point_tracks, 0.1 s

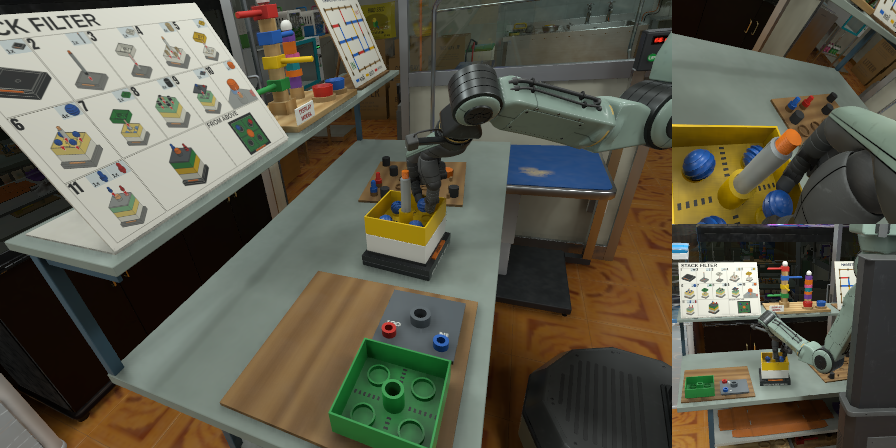R 185 -49 766, 11 86 50, -24 -47 85, 13, tips 19 33 149, 21 78 150, 8 53 76, -13 51 67. Base. Camera 494, -12 -86 -50
0: (423.9, 144.4, 0.706)
1: (426.9, 202.9, 0.752)
2: (419.8, 196.4, 0.780)
3: (0.019, 0.033, 0.149)
4: (0.021, 0.078, 0.150)
5: (0.008, 0.053, 0.076)
6: (-0.013, 0.051, 0.067)
base: (0.000, 0.000, 0.000)

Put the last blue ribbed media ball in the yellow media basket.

0: (423.9, 147.8, 0.710)
1: (425.4, 204.4, 0.762)
2: (421.2, 200.4, 0.779)
3: (0.020, 0.042, 0.147)
4: (0.022, 0.071, 0.148)
5: (0.008, 0.053, 0.077)
6: (-0.013, 0.051, 0.068)
